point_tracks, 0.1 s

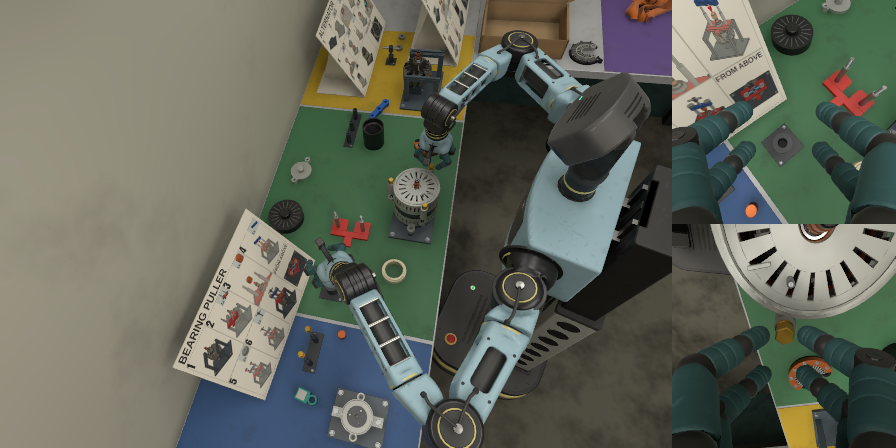R 283 -187 1222, 15 39 91, -91 -30 28, 20, tips 19 -18 131, 19 18 131, -19 18 131, -19 -19 131. L -28 94 1051, -30 -11 95, 81 -56 19, 47, tips 19 32 131, 19 -32 131, -19 -32 131, -19 32 131. Base. Camera 1198, -12 -46 -88
0: (435.6, 134.2, 1.113)
1: (439.8, 160.2, 1.216)
2: (426.2, 156.6, 1.227)
3: (0.019, -0.018, 0.131)
4: (0.019, 0.018, 0.131)
5: (-0.019, 0.018, 0.131)
6: (-0.019, -0.019, 0.131)
10: (338.6, 271.4, 0.937)
11: (334.6, 252.9, 1.057)
12: (312.7, 268.5, 1.045)
13: (0.019, 0.032, 0.131)
14: (0.019, -0.032, 0.131)
15: (-0.019, -0.032, 0.131)
16: (-0.019, 0.032, 0.131)
base: (0.000, 0.000, 0.000)

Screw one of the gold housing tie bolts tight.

0: (433.8, 134.5, 1.116)
1: (434.9, 157.5, 1.225)
2: (424.0, 159.5, 1.226)
3: (0.019, -0.014, 0.131)
4: (0.019, 0.014, 0.131)
5: (-0.019, 0.012, 0.131)
6: (-0.019, -0.014, 0.131)
13: (0.019, 0.032, 0.132)
